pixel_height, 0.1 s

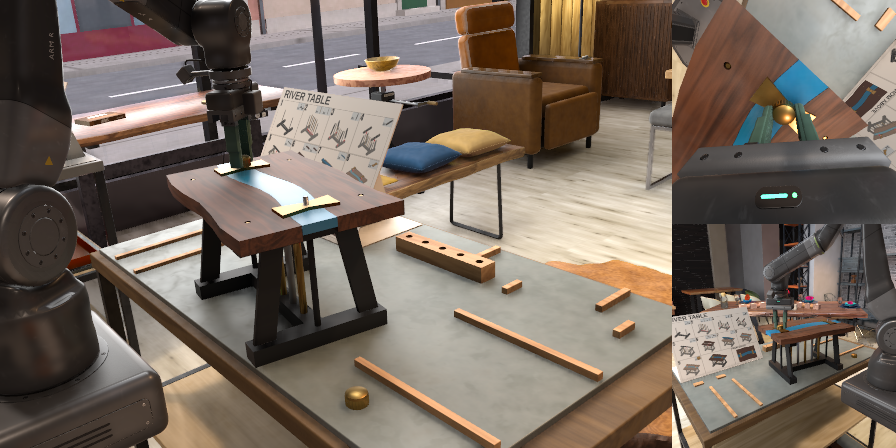R -185 289 1133, 0 100 0, 30 0 95, 29. Base. Camera 532, -3 35 94, 100 8 0

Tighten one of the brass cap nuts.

R240157244500555500471 B500500500
